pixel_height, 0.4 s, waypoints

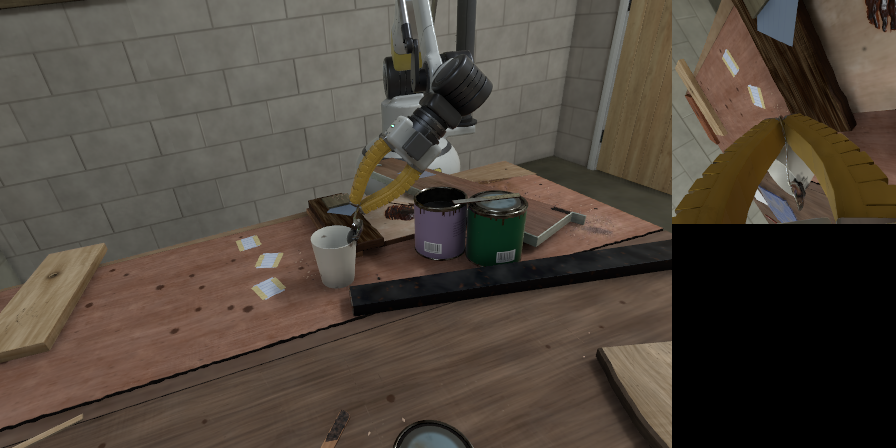R 2 298 617, -72 68 -14, 69 72 -7, 0. Camera 380, -6 47 88, 99 12 0

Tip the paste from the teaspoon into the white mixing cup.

R359203085499500469500
